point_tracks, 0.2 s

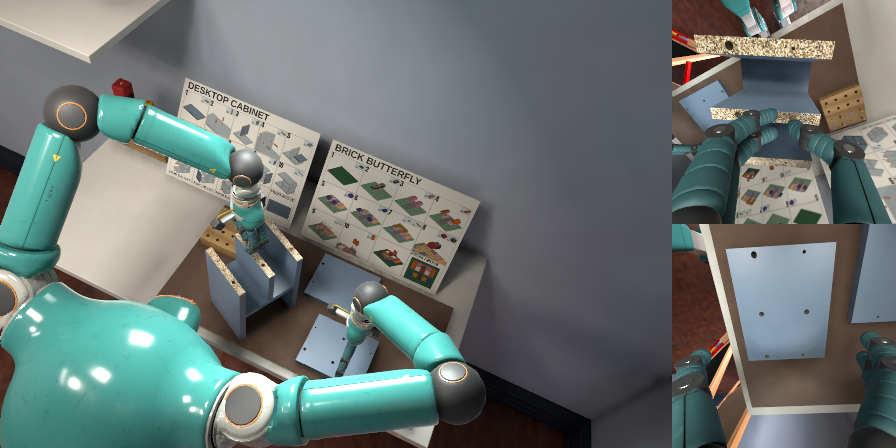R 40 288 1272, -13 58 80, 40 -71 58, 126, tips 0 -87 138, 12 86 139, -12 86 139. L -196 36 1192, -10 60 79, -62 -66 42, 9, tips 0 11 143, 12 -15 147, -12 -14 146. Base. Camera 1284, 13 -58 -80
0: (360.5, 322.0, 1.175)
1: (339.8, 370.1, 1.229)
2: (363.1, 318.6, 1.314)
3: (0.000, -0.087, 0.138)
4: (0.012, 0.086, 0.139)
5: (-0.012, 0.086, 0.139)
10: (245.6, 205.5, 1.097)
11: (243.9, 234.8, 1.198)
12: (251.0, 243.5, 1.186)
13: (0.000, 0.011, 0.143)
14: (0.012, -0.015, 0.147)
15: (-0.012, -0.014, 0.146)
base: (0.000, 0.000, 0.000)

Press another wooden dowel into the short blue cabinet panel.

0: (361.2, 321.5, 1.176)
1: (340.5, 369.6, 1.230)
2: (363.8, 318.1, 1.315)
10: (246.3, 210.6, 1.112)
11: (243.3, 238.5, 1.214)
12: (252.8, 250.1, 1.197)
13: (0.000, 0.022, 0.149)
15: (-0.012, -0.014, 0.147)
